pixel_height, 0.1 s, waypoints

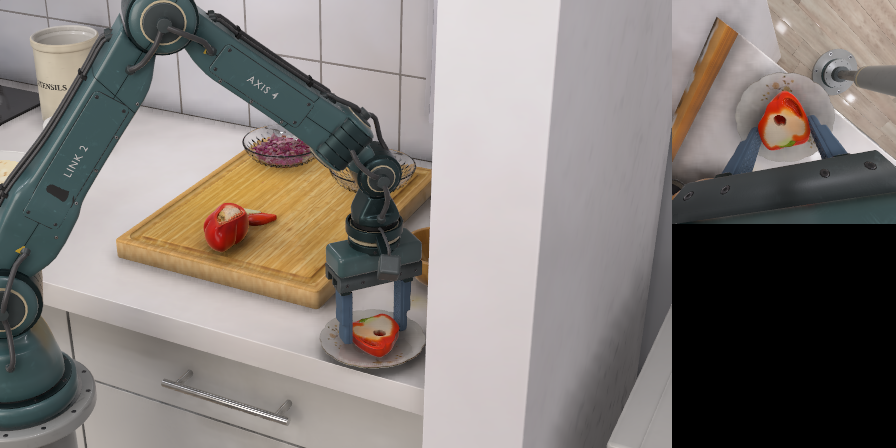R 41 769 1202, 0 100 0, -92 0 -40, 65. Camera 799, 0 46 89, 100 1 0

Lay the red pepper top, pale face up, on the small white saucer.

R372327027500500500510
